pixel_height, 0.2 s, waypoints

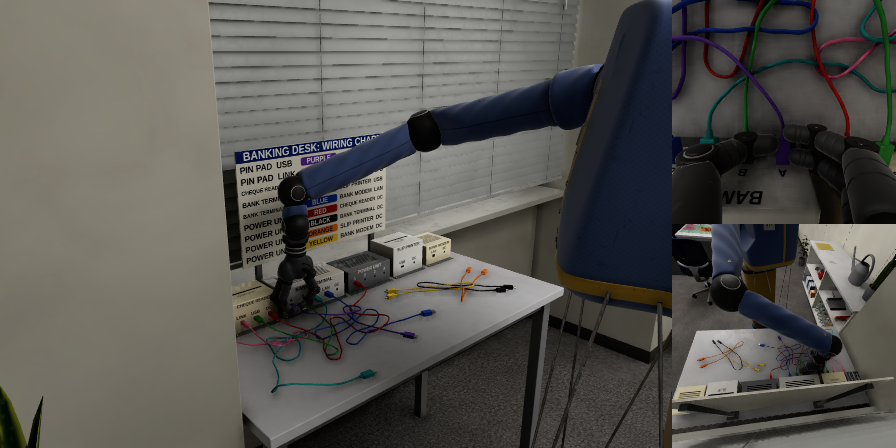R -130 695 1418, -3 100 2, -80 -2 -61, 7, tips 0 -18 159, 15 8 159, -15 16 160. Camera 721, -1 29 96, 100 2 0

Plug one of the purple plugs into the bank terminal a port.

R294308026500501500493t500514491i500489494m500488494
